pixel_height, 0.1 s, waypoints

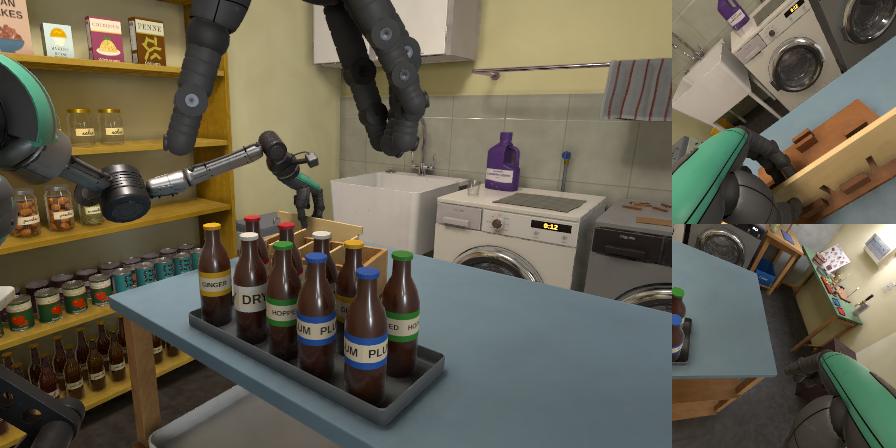R -27 13 261, 0 100 0, 97 0 25, 96, tips 15 -12 123, 21 106 124, 4 106 125, -13 107 122, -28 104 102. L -66 274 1097, 1 100 0, -61 1 -79, 19, tips 15 -30 125, 23 -64 125, 7 -64 126, -10 -40 66, -21 -39 59. Base. Camera 368, 0 25 97, 100 -1 0

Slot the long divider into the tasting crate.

R288131356 L308221094500500500488t500494500i500505500m500506500r500500500l500500500 B500500500
